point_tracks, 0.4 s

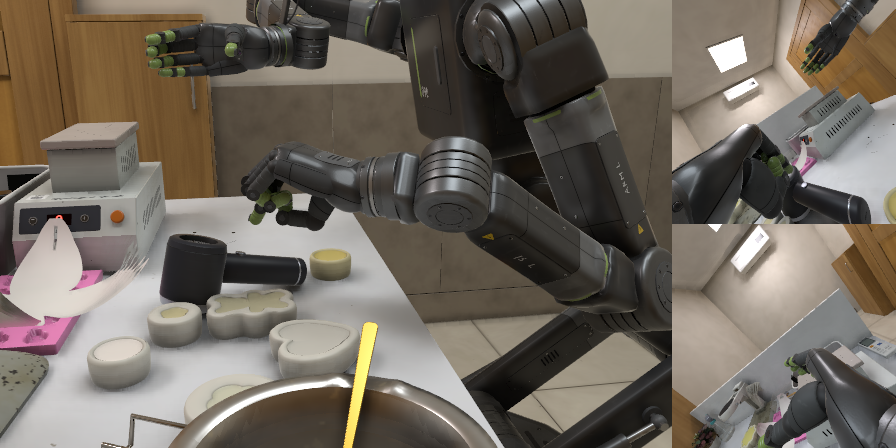R -197 -242 844, -26 41 -88, -96 -14 22, 96, tips 15 -12 123, 21 106 124, 4 106 125, -13 107 122, -28 104 102. L -86 -8 681, -69 58 43, 64 77 -1, 0, tips 21 -44 80, 18 -48 125, 6 -44 74, -10 -40 66, -23 -39 59. Camera 284, -1 -96 -28
0: (227.2, 34.0, 0.949)
1: (230.2, 49.2, 0.831)
2: (152.8, 42.8, 0.857)
3: (0.015, -0.012, 0.123)
4: (0.021, 0.106, 0.124)
5: (0.004, 0.106, 0.125)
6: (-0.013, 0.107, 0.122)
7: (-0.028, 0.104, 0.102)
10: (332.3, 146.9, 0.630)
11: (263.1, 222.7, 0.681)
12: (251.6, 208.8, 0.681)
13: (0.021, -0.044, 0.080)
14: (0.018, -0.048, 0.125)
15: (0.006, -0.044, 0.074)
16: (-0.010, -0.040, 0.066)
17: (-0.023, -0.039, 0.059)

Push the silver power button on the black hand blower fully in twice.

0: (227.1, 34.1, 0.949)
1: (230.0, 49.3, 0.831)
2: (152.6, 42.9, 0.857)
10: (316.7, 172.0, 0.642)
11: (249.9, 244.6, 0.693)
12: (238.5, 230.9, 0.694)
15: (0.006, -0.044, 0.075)
17: (-0.022, -0.039, 0.059)
